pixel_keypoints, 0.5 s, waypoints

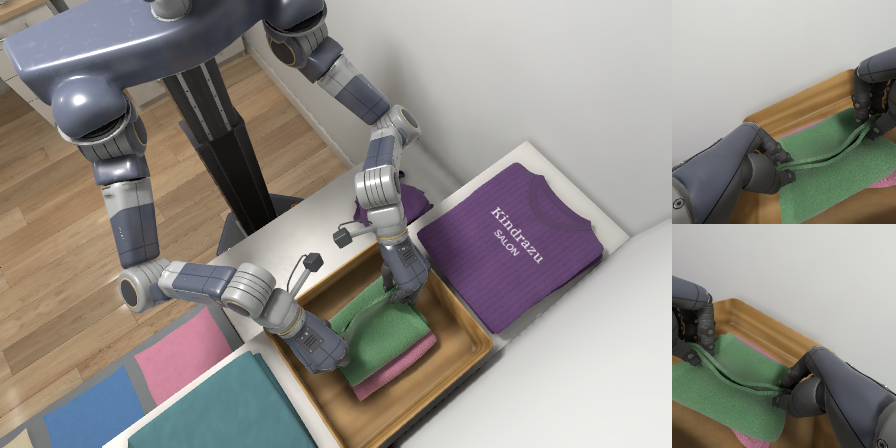R 9 228 783, 30 30 91, 65 63 -42, 2, tips 14 34 126, 20 50 125, 5 52 125, -13 47 122, -28 49 109. L 115 143 818, -9 62 78, -64 -64 43, 1, tips 15 -35 126, 23 -51 126, 5 -53 126, -13 -47 122, -27 -49 109. Base. Camera 1286, 0 -37 -93

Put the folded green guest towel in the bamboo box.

R480664529498664523504674527t504530489i500487495m500493497r500500500 L564552529549596523554604527t503472489i497515494m500507497r500499500l500500500
